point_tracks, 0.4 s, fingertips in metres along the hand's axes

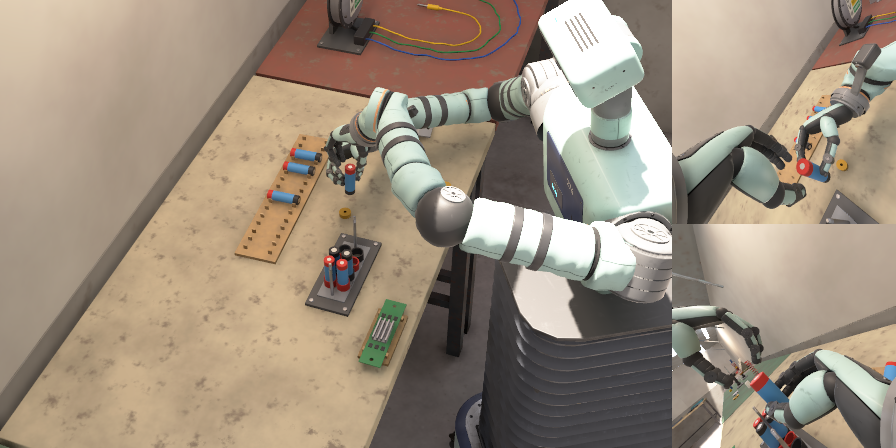R 26 -93 1866, 12 75 -65, -99 9 -7, 15, tips 13 25 104, 18 53 105, 3 53 105. L 26 -117 1811, 5 70 72, 80 40 -45, 30, tips 12 -18 105, 18 -60 105, 3 -60 105. Base. Camera 1422, -5 -70 -71
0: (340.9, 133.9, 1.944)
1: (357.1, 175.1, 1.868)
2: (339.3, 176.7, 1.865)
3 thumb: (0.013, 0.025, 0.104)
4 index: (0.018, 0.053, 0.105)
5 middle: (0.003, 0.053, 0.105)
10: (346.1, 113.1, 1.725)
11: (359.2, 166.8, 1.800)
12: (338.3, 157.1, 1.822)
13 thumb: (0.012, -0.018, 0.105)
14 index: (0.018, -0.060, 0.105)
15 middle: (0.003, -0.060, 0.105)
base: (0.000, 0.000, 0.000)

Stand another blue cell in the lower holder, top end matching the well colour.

0: (344.3, 138.4, 1.941)
1: (355.0, 177.8, 1.858)
2: (344.4, 178.7, 1.858)
3 thumb: (0.015, 0.042, 0.098)
4 index: (0.017, 0.041, 0.101)
5 middle: (0.003, 0.047, 0.103)
10: (347.2, 118.7, 1.744)
11: (360.3, 171.6, 1.819)
12: (339.1, 162.3, 1.840)
13 thumb: (0.013, -0.017, 0.104)
